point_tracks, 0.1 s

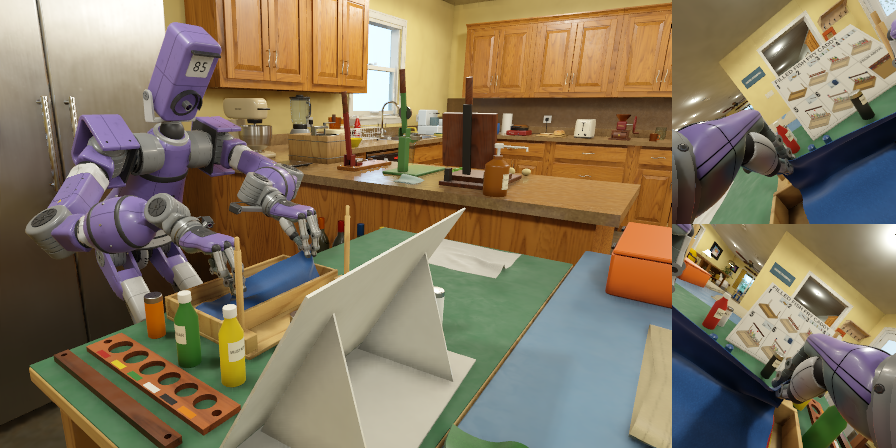R -188 120 839, 38 92 -7, 69 -34 -64, 0, tips 13 40 125, 25 49 125, 6 51 126, -11 43 56. L -60 62 996, 39 92 -7, -69 34 64, 0, tips 14 -40 126, 25 -48 125, 7 -49 126, -10 -43 56. Base. Camera 424, 1 -97 -26
0: (212.4, 228.1, 0.847)
1: (232.7, 287.9, 0.845)
2: (238.5, 285.3, 0.832)
3: (0.013, 0.040, 0.125)
4: (0.025, 0.049, 0.125)
5: (0.006, 0.051, 0.126)
6: (-0.011, 0.043, 0.056)
10: (287.9, 201.8, 1.005)
11: (305.4, 252.0, 1.003)
12: (311.2, 249.3, 0.990)
13: (0.014, -0.040, 0.126)
14: (0.025, -0.048, 0.125)
15: (0.007, -0.049, 0.126)
16: (-0.010, -0.043, 0.056)
base: (0.000, 0.000, 0.000)

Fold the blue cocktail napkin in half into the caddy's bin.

0: (210.1, 227.5, 0.851)
1: (230.2, 287.0, 0.849)
2: (235.9, 284.4, 0.837)
3: (0.016, 0.055, 0.120)
4: (0.022, 0.042, 0.123)
5: (0.006, 0.044, 0.123)
10: (285.4, 201.3, 1.010)
11: (302.8, 251.3, 1.007)
12: (308.5, 248.6, 0.995)
13: (0.016, -0.058, 0.120)
14: (0.022, -0.042, 0.122)
15: (0.006, -0.042, 0.122)
16: (-0.010, -0.042, 0.056)
